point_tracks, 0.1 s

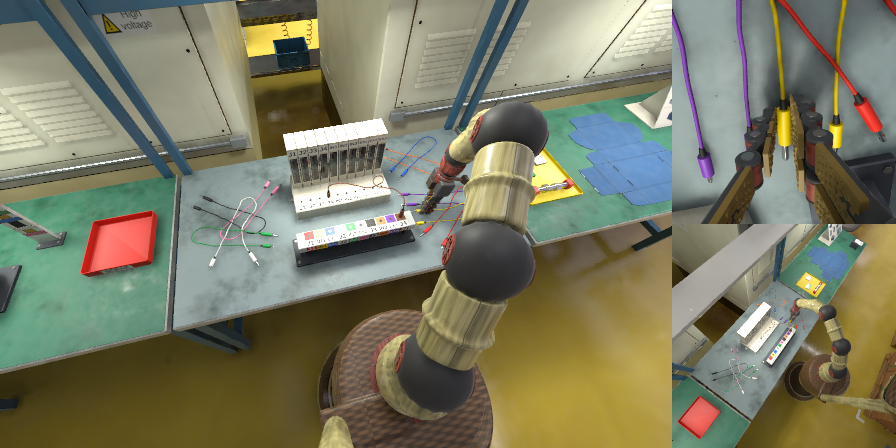R 353 -63 1092, -12 57 81, 10 82 -56, 12. Base. Camera 930, 0 -52 -86
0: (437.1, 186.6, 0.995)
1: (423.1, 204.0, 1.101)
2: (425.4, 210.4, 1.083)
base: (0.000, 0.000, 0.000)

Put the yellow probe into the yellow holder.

0: (439.6, 182.3, 0.973)
1: (425.3, 201.0, 1.078)
2: (427.3, 206.5, 1.062)
